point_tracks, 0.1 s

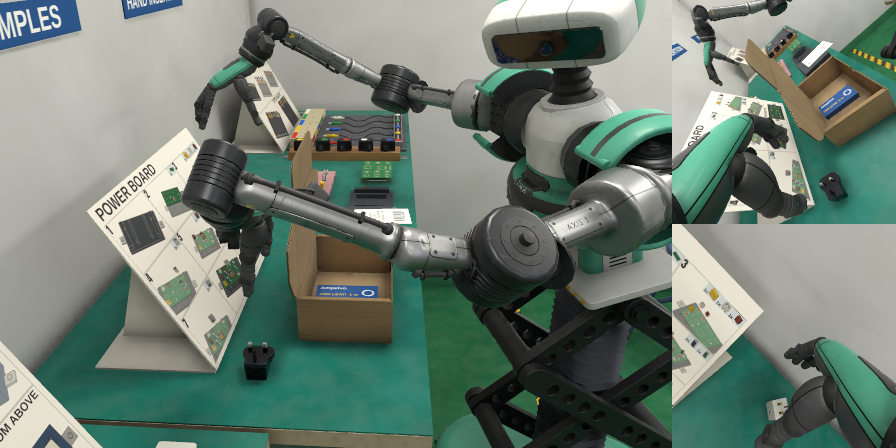R -227 -219 1257, 2 91 41, -99 8 -13, 96, tips 15 -12 123, 21 106 124, 4 106 125, -13 107 122, -28 104 102. L -110 57 793, -5 82 56, -6 56 -83, 69, tips 15 -5 124, 23 -89 125, 7 -89 125, -10 -40 66, -21 -39 60. Base. Camera 571, -3 -91 -42
0: (223.5, 63.6, 1.208)
1: (256.3, 119.3, 1.264)
2: (201.5, 122.4, 1.250)
3: (0.015, -0.012, 0.123)
4: (0.021, 0.106, 0.124)
5: (0.004, 0.106, 0.125)
6: (-0.013, 0.107, 0.122)
7: (-0.028, 0.104, 0.102)
10: (250.1, 188.9, 0.725)
11: (247.0, 286.4, 0.756)
12: (258.9, 245.5, 0.829)
13: (0.015, -0.005, 0.124)
14: (0.023, -0.089, 0.125)
15: (0.007, -0.089, 0.125)
16: (-0.010, -0.040, 0.066)
17: (-0.021, -0.039, 0.060)
base: (0.000, 0.000, 0.000)

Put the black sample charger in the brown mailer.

0: (223.8, 63.1, 1.207)
1: (256.5, 119.0, 1.264)
2: (201.7, 122.0, 1.249)
10: (250.0, 224.5, 0.762)
11: (245.8, 317.3, 0.789)
12: (255.9, 276.3, 0.864)
17: (-0.021, -0.039, 0.059)
